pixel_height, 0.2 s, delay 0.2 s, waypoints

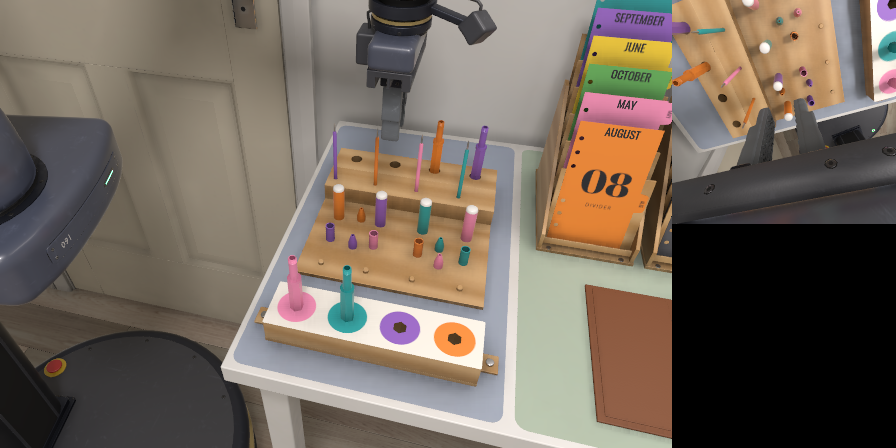R 64 356 555, -1 100 -1, -27 -1 -96, 23. Base. Camera 537, -1 69 73, 100 2 0

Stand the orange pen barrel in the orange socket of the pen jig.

R433105162500499500500 B499500500
